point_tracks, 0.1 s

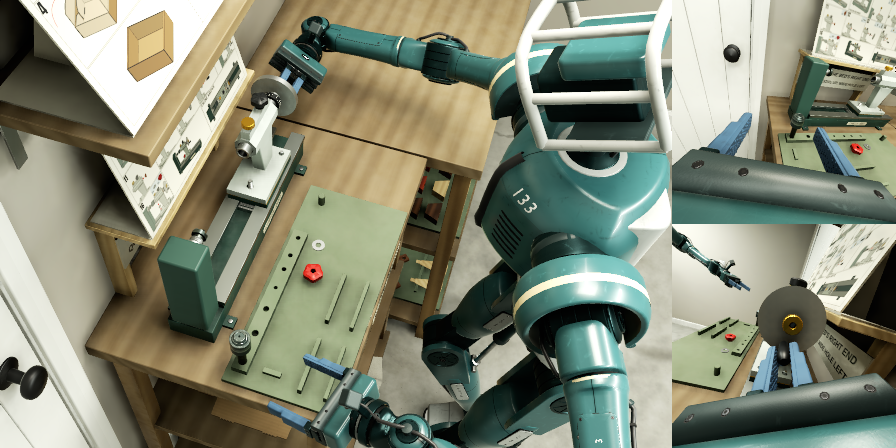R -111 -260 1613, -32 75 -57, -80 -54 -26, 17. L -64 248 1215, -82 -28 49, 54 -66 53, 86. Base. Camera 1324, 4 -59 -80
0: (301.3, 58.4, 1.682)
1: (288.2, 100.9, 1.618)
2: (273.5, 90.3, 1.608)
10: (358.6, 415.3, 1.156)
11: (312.3, 358.4, 1.243)
12: (273.3, 411.0, 1.187)
base: (0.000, 0.000, 0.000)

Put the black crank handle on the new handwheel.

0: (300.6, 58.6, 1.681)
1: (291.0, 103.2, 1.619)
2: (270.1, 88.5, 1.605)
10: (358.5, 415.5, 1.156)
11: (312.2, 358.6, 1.243)
12: (273.2, 411.3, 1.187)
